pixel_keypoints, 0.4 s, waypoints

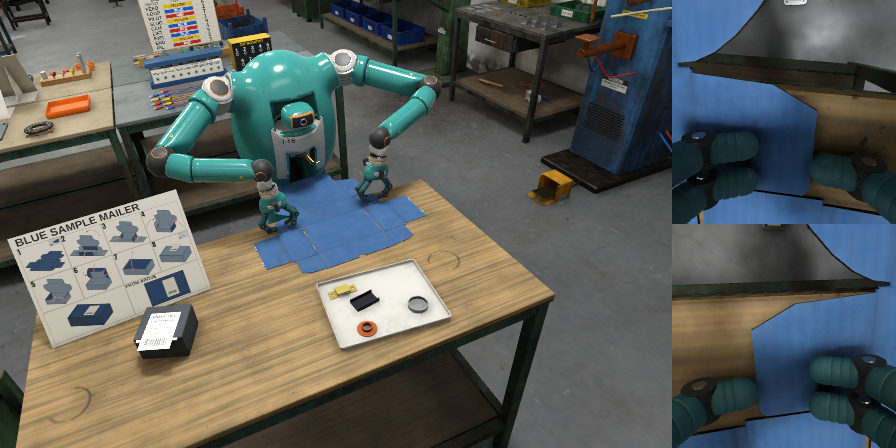R -181 15 1545, 19 75 63, 89 -40 21, 29, tips 0 -23 129, 12 22 130, -12 22 130. L 133 -88 1647, -5 83 55, 91 -19 36, 29, tips 0 24 129, 12 -23 131, -12 -22 131. Base. Camera 1739, -7 -80 -59

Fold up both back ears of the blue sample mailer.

R439461501443506501454499500t500500501i500500500m500500500 L536416496538460495529463498t500501501i500499500m500499500 B500500500
